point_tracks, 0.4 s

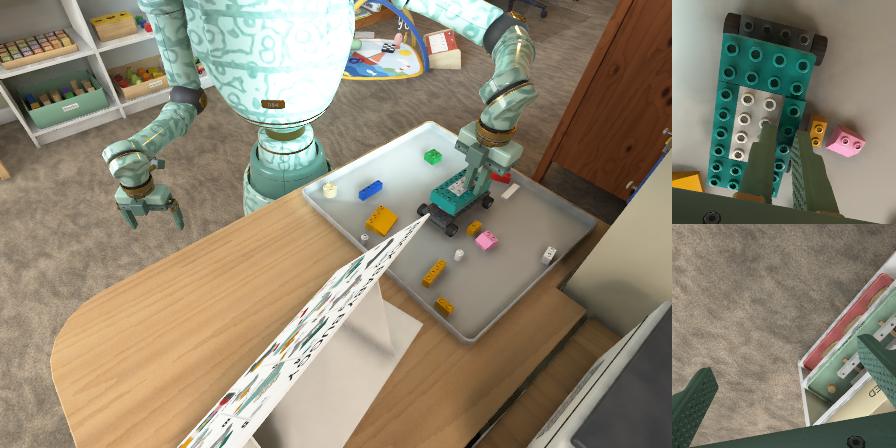R -459 0 1033, -1 67 74, 100 2 0, 110. L 286 -80 834, -2 67 75, 65 57 -49, 14. Base. Camera 1440, 1 -67 -74
0: (139.7, 188.7, 0.944)
1: (130.7, 222.5, 1.034)
2: (181.3, 223.6, 1.033)
10: (490.8, 136.3, 0.745)
11: (479.7, 188.5, 0.826)
12: (466.4, 180.0, 0.843)
base: (0.000, 0.000, 0.000)

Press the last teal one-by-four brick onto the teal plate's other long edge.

0: (139.6, 188.6, 0.945)
1: (130.6, 222.5, 1.034)
2: (181.2, 223.5, 1.033)
10: (490.1, 133.1, 0.743)
11: (480.4, 186.4, 0.822)
12: (466.9, 178.2, 0.839)
